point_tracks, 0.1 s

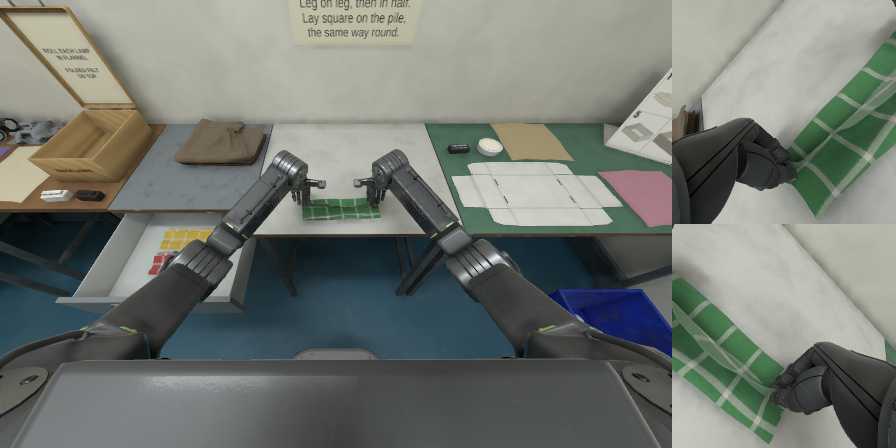R 116 -73 736, 1 74 68, -6 -67 74, 0, tips 14 33 106, 20 43 106, 3 39 106, -10 38 102, -24 40 92. L -99 -70 734, -2 73 68, -5 68 -73, 0, tips 13 -35 105, 17 -45 106, 4 -44 106, -10 -39 103, -23 -40 92. Base. Head 0 56. Camera 1388, 0 -56 -83
0: (374.2, 167.9, 0.655)
1: (370.7, 202.7, 0.729)
2: (369.6, 199.1, 0.744)
3: (0.014, 0.033, 0.106)
4: (0.020, 0.043, 0.106)
5: (0.003, 0.039, 0.106)
6: (-0.010, 0.038, 0.102)
7: (-0.024, 0.040, 0.092)
10: (302.0, 168.8, 0.653)
11: (304.5, 203.6, 0.727)
12: (305.4, 199.9, 0.742)
13: (0.013, -0.035, 0.105)
14: (0.017, -0.045, 0.106)
15: (0.004, -0.044, 0.106)
16: (-0.010, -0.039, 0.103)
17: (-0.023, -0.040, 0.092)
base: (0.000, 0.000, 0.000)
head: (-0.003, 0.978)

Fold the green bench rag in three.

0: (372.6, 165.9, 0.678)
1: (370.1, 201.7, 0.741)
2: (369.0, 198.7, 0.757)
3: (0.015, 0.052, 0.098)
4: (0.017, 0.032, 0.102)
5: (0.004, 0.034, 0.103)
6: (-0.010, 0.039, 0.102)
7: (-0.023, 0.040, 0.092)
10: (302.8, 166.8, 0.675)
11: (304.7, 202.6, 0.739)
12: (305.6, 199.5, 0.755)
13: (0.015, -0.053, 0.098)
14: (0.017, -0.034, 0.102)
15: (0.004, -0.038, 0.103)
16: (-0.010, -0.039, 0.102)
head: (-0.005, 0.978)
